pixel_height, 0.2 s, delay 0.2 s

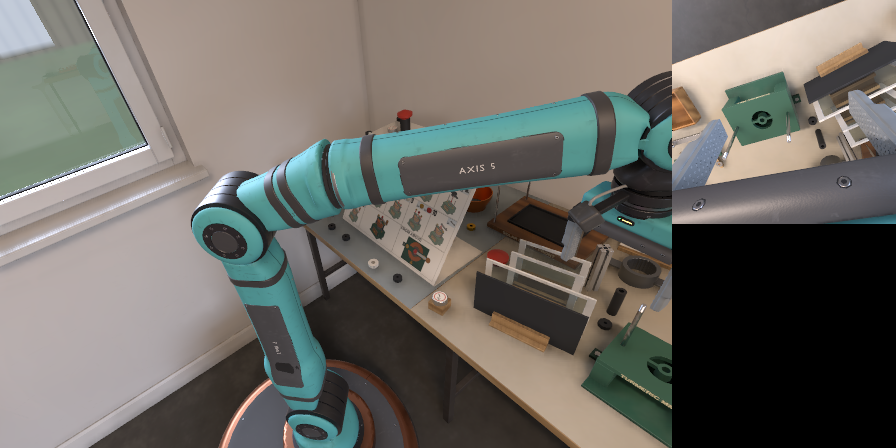R 322 422 363, 0 100 0, -51 0 86, 110. Base. Camera 754, -9 60 79, 99 15 0

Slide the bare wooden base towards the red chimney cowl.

R607267324500500500500
